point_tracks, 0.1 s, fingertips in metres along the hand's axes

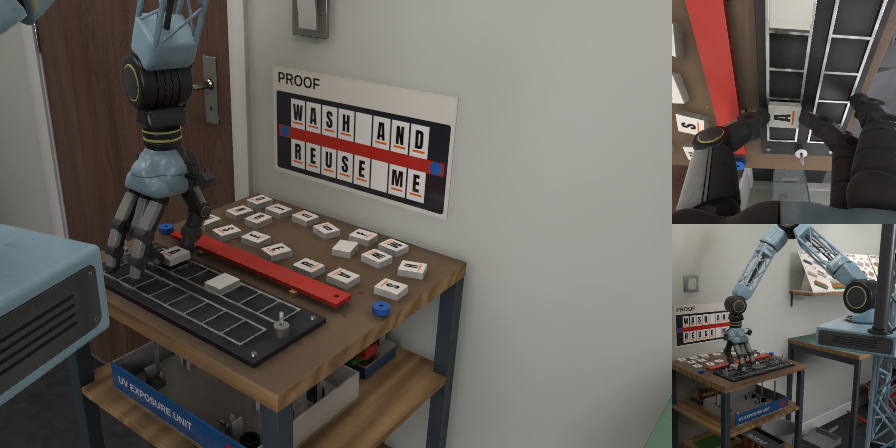R -272 39 1108, -1 92 39, -62 30 -73, 38, tips 0 -31 175, 30 94 176, 0 30 177, -30 95 176. Base. Camera 524, 2 -92 -40
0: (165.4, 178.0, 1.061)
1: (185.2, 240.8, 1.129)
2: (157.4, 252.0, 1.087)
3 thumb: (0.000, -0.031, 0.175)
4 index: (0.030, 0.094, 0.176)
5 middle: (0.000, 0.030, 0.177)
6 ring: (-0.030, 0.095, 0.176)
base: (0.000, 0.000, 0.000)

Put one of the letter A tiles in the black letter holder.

0: (165.9, 183.2, 1.064)
1: (182.2, 246.8, 1.127)
2: (161.5, 255.3, 1.096)
3 thumb: (0.000, -0.017, 0.172)
5 middle: (0.000, 0.009, 0.171)
6 ring: (-0.030, 0.096, 0.176)
